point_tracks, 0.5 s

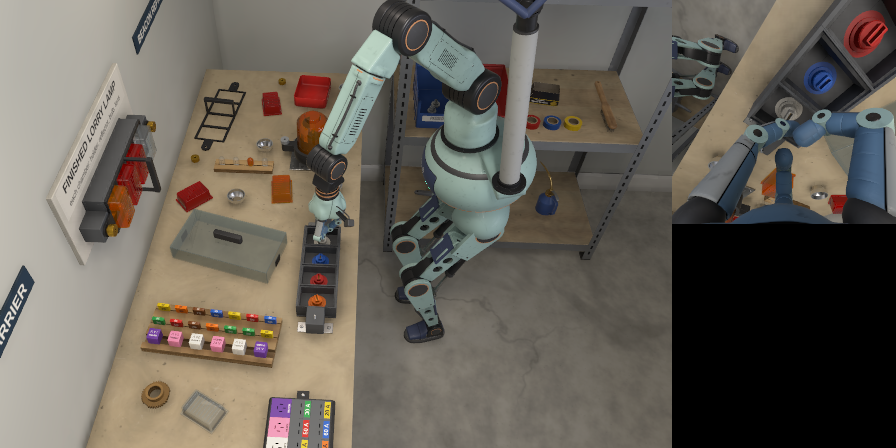R -22 19 1641, 0 65 76, -99 10 -9, 18, tips 0 13 138, 17 10 108, -16 9 109. Base. Camera 1323, 0 -65 -76
0: (326.4, 199.7, 1.550)
1: (333.7, 229.5, 1.642)
2: (319.6, 230.9, 1.639)
3: (0.000, 0.013, 0.138)
4: (0.017, 0.010, 0.108)
5: (-0.016, 0.009, 0.109)
base: (0.000, 0.000, 0.000)

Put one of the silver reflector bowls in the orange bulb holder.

0: (325.9, 197.0, 1.542)
1: (331.7, 227.2, 1.635)
2: (320.7, 228.3, 1.632)
3: (0.000, 0.000, 0.146)
4: (0.016, 0.010, 0.109)
